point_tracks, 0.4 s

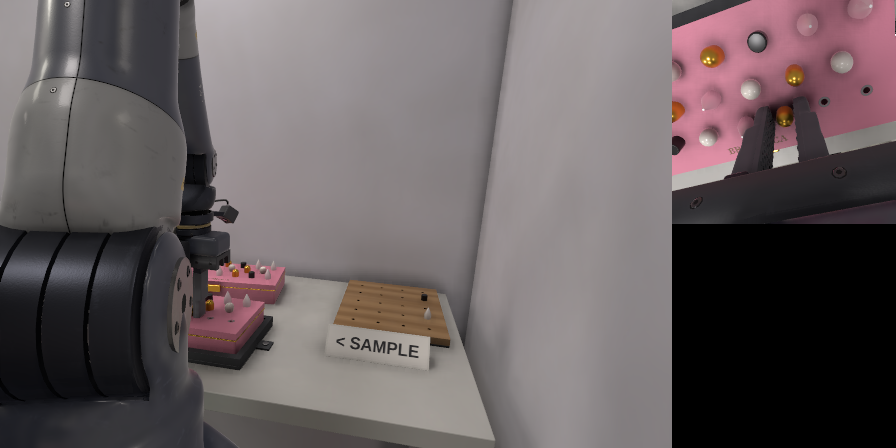R -226 129 581, -6 98 20, 98 9 -15, 19. Base. Camera 1174, 6 -98 -19
0: (187.9, 231.0, 0.557)
1: (177.5, 304.7, 0.584)
2: (201.1, 308.0, 0.578)
base: (0.000, 0.000, 0.000)

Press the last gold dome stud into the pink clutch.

0: (187.8, 219.4, 0.553)
1: (177.2, 294.2, 0.580)
2: (200.9, 297.3, 0.574)
